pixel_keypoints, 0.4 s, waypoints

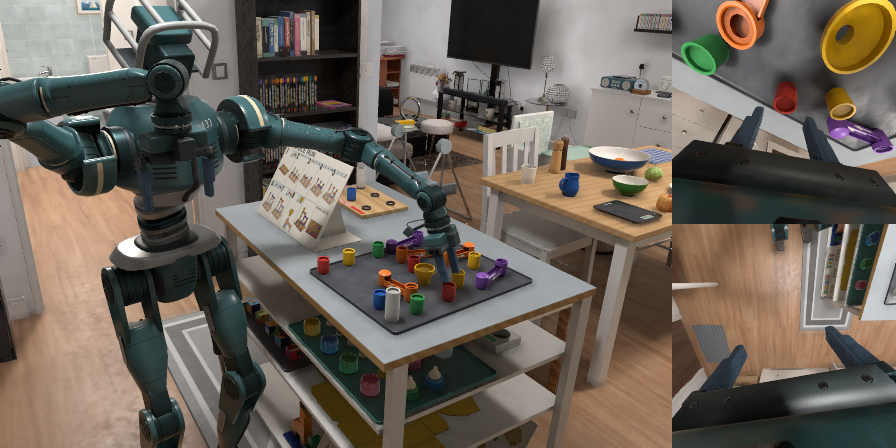R -284 -50 1044, -1 93 38, 74 -25 63, 110. L 304 131 1531, 27 95 18, 56 -31 77, 56. Base. Camera 779, 1 -93 -38

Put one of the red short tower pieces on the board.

L601536512 B500500500
